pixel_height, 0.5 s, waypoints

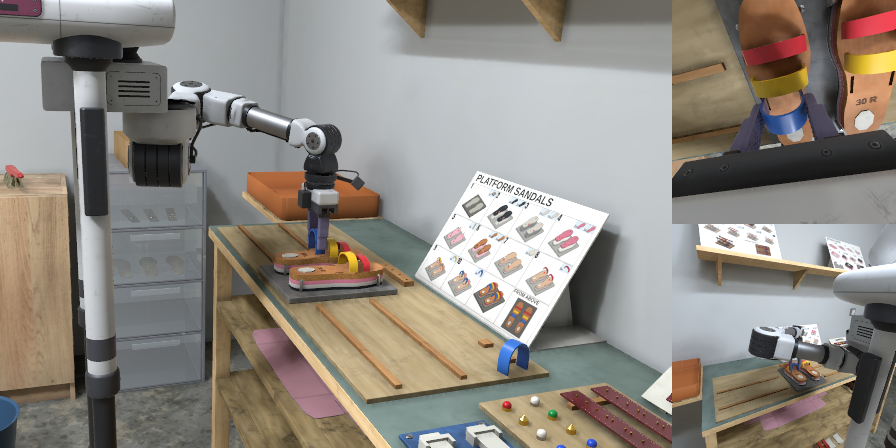R -18 419 1496, 0 100 0, 37 0 -93, 49. Base. Camera 508, 1 25 97, 100 -6 0

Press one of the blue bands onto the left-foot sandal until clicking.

R315245077501499500491 B500500500
